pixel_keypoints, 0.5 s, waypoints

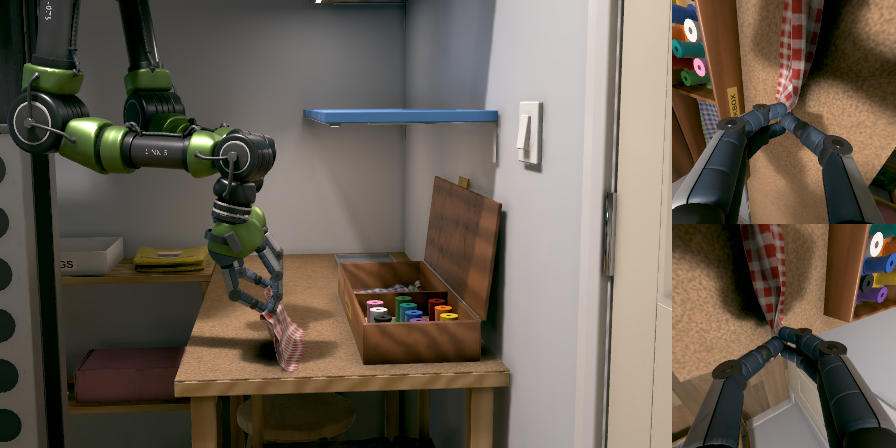R -106 127 1339, 45 88 15, 89 -45 -1, 0, tips 0 -9 146, 12 3 147, -12 2 146. L -119 103 1518, 44 89 16, -90 44 1, 0, tips 0 5 145, 12 -5 146, -12 -4 145. Base. Camera 410, -1 -99 -14

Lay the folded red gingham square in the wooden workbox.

R413504507460591508469578507t500529483i500477487m500480489 L414483506455560506463549506t500474484i500521489m500518491 B500500500
